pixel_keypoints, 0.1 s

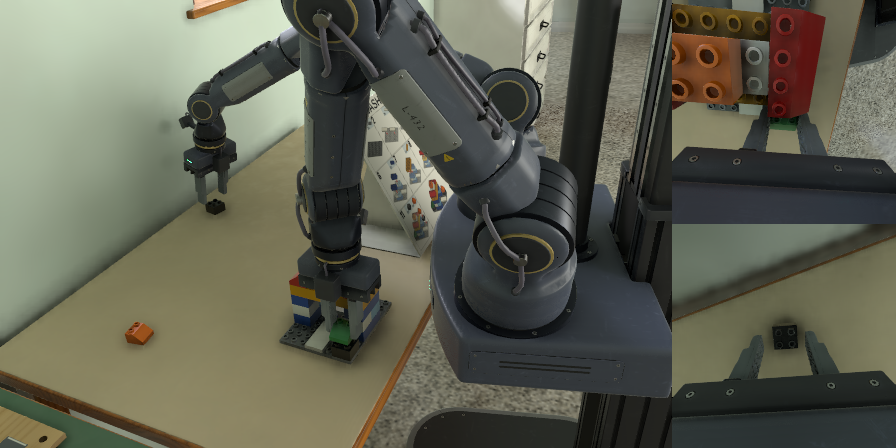R -279 -70 1368, -8 80 60, 64 -42 64, 48. L 11 153 913, 7 87 49, 88 17 -44, 30. Base. Camera 639, -7 -87 -49

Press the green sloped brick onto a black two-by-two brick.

R374383500365461500388444500 L501550500512652507501647492 B500500500
